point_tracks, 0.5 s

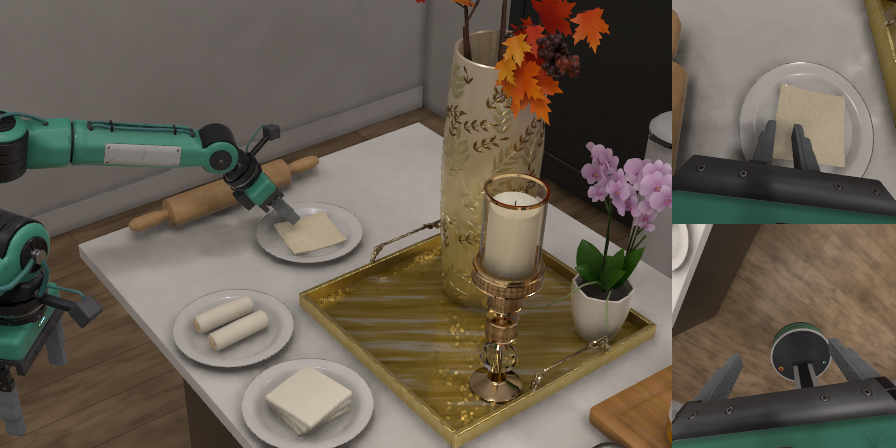R -352 194 1226, 0 83 56, -17 55 -82, 110. L -88 -19 1960, 59 55 60, 41 43 -80, 21. Camera 2033, -1 -83 -56
0: (18.2, 308.4, 1.159)
1: (57.4, 351.9, 1.279)
2: (12.6, 427.3, 1.173)
10: (247.7, 176.3, 1.889)
11: (292.4, 217.4, 1.944)
12: (284.3, 208.2, 1.977)

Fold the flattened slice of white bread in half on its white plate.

0: (17.6, 308.4, 1.158)
1: (57.0, 351.9, 1.279)
2: (12.1, 427.4, 1.173)
10: (246.8, 181.8, 1.901)
11: (291.7, 222.3, 1.956)
12: (283.6, 213.1, 1.989)
